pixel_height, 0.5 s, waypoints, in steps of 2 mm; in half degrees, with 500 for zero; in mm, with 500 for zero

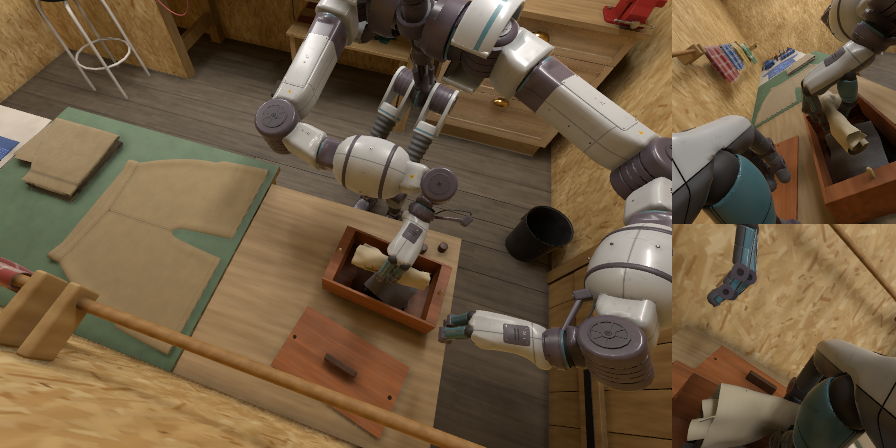R 151 763 270, -27 92 -28, -52 -39 -76, 3, tips 21 39 152, 30 60 154, 6 65 153. L 289 702 117, -16 99 5, 96 17 -21, 44, tips 21 -26 153, 30 -90 155, 6 -90 154. Camera 1690, 2 88 48, 100 -2 0

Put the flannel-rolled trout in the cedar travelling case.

R388279451498500501497t502510497i499492497m500499500 L463335494500500500499t500500500i500500500m500500500
